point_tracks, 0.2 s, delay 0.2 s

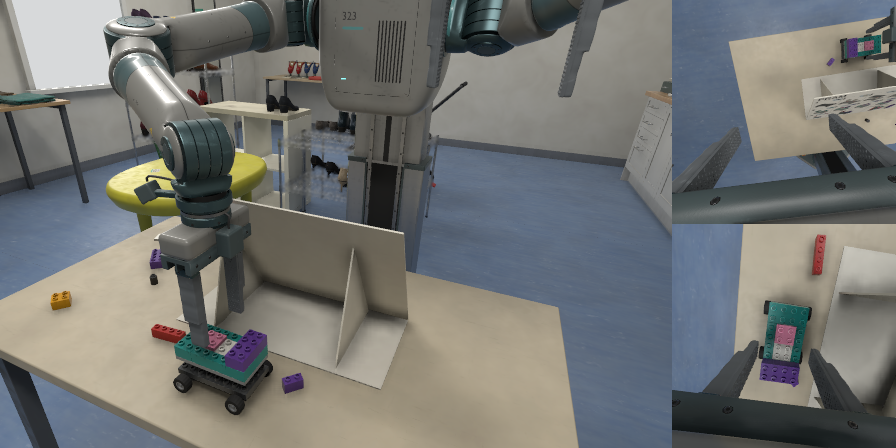R -175 143 589, -3 91 42, 38 -38 84, 74. L 180 -160 439, -3 91 42, -92 -19 34, 128. Base. Camera 1249, 3 -91 -42
0: (209.7, 248.1, 0.538)
1: (196.9, 338.3, 0.549)
2: (236.8, 301.8, 0.628)
10: (520.6, -49.3, 0.389)
11: (429.4, 75.2, 0.464)
12: (570.3, 84.0, 0.414)
base: (0.000, 0.000, 0.000)

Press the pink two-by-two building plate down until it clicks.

0: (198.6, 247.6, 0.547)
1: (195.8, 327.7, 0.575)
2: (219.2, 307.3, 0.620)
10: (520.7, -49.2, 0.388)
11: (429.5, 75.5, 0.464)
12: (570.4, 84.2, 0.414)
